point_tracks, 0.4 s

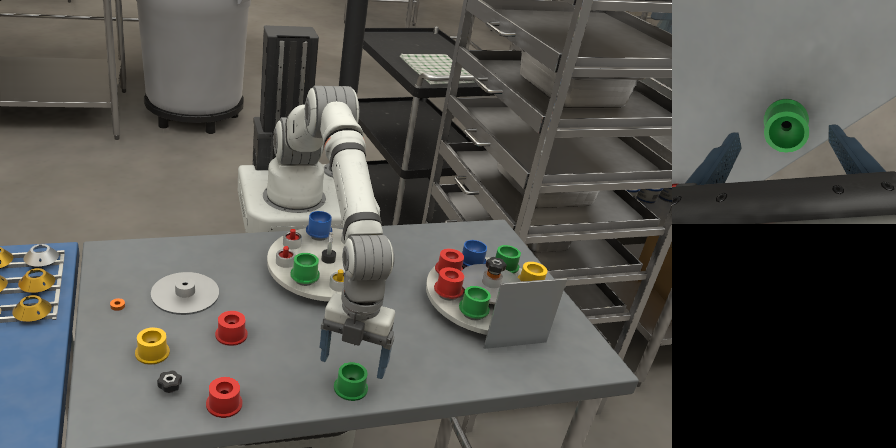R 30 243 1242, -10 85 52, 94 24 -22, 94. Base. Camera 912, 10 -85 -52
0: (359.9, 307.3, 1.179)
1: (321.8, 351.6, 1.255)
2: (383.1, 370.0, 1.230)
base: (0.000, 0.000, 0.000)

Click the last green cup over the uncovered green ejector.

0: (359.4, 308.2, 1.180)
1: (321.3, 353.0, 1.254)
2: (382.7, 370.9, 1.230)
